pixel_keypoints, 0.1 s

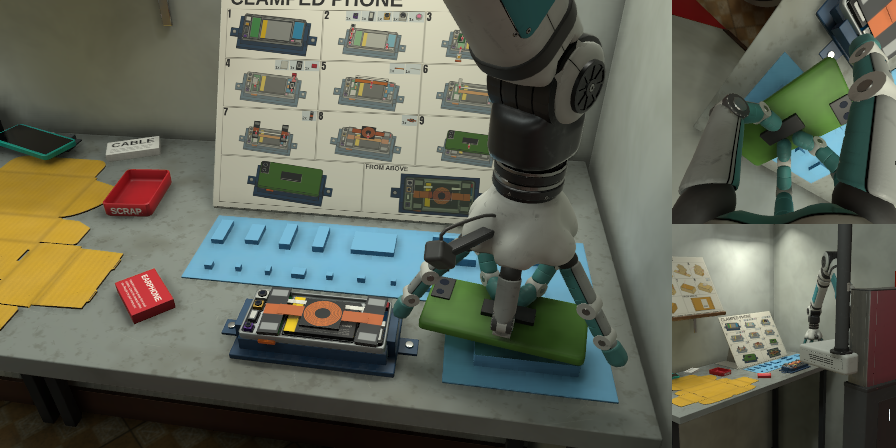R 172 89 624, 4 82 57, 35 -55 76, 21, tips 0 -18 133, 100 -32 139, 10 15 132, -11 15 133, -102 -33 138. Base. Camera 485, -4 -82 -57

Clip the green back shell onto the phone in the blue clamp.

R649473503635639505640604500t500501499i501500500m500498499r501498499l498499499 B500500500
